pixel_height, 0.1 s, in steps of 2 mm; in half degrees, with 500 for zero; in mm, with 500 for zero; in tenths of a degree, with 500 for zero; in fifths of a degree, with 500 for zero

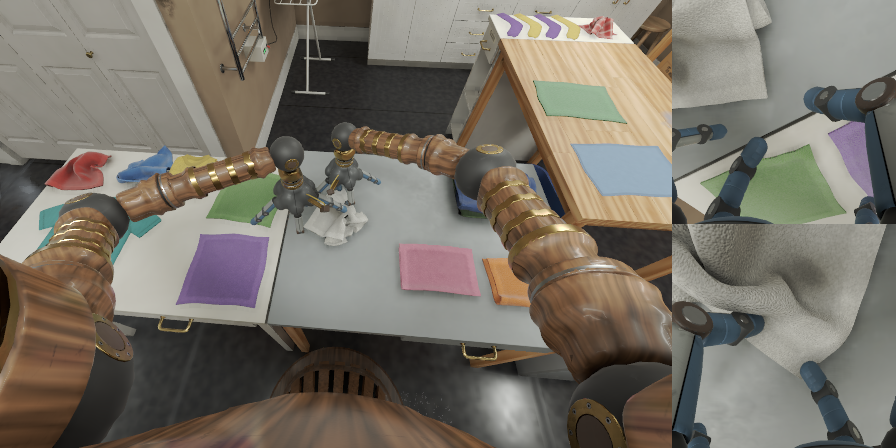R 29 848 653, 0 100 0, -35 0 94, 57, tips 0 -39 179, 146 0 158, 0 38 179, -146 0 158. L -118 759 490, 0 100 0, 16 0 -99, 58, tips 0 39 179, 146 0 158, 0 -39 179, -144 0 160. Base. Head 5 58. Camera 1672, 0 85 52, 100 0 0

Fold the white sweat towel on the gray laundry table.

R342195410500500500501t500500500i500500500m500500500r500500500 L299217457500500500501t500500500i500500500m500500500r497500497 B500500500 E500500
